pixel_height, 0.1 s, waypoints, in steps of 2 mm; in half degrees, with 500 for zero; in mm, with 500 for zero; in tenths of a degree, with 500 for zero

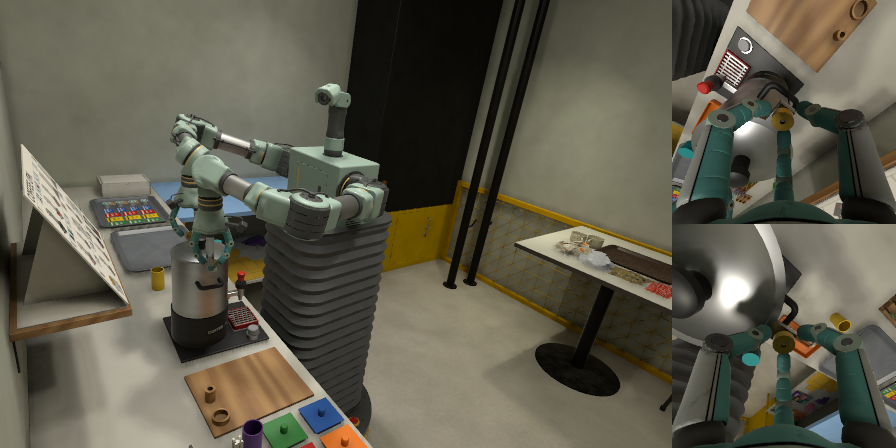R -379 513 1150, -3 100 0, -66 -2 75, 35, tips 0 -25 147, 22 13 146, -22 12 147. L -269 513 982, 3 100 -1, 22 -2 -98, 34, tips 0 25 147, 22 -12 147, -22 -13 146. Base. Camera 1573, 4 35 94, 99 -12 0

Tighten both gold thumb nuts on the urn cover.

R190232530500404500499i499500499m501500500 L211260530500404500499i500500500m500500500 B500500500
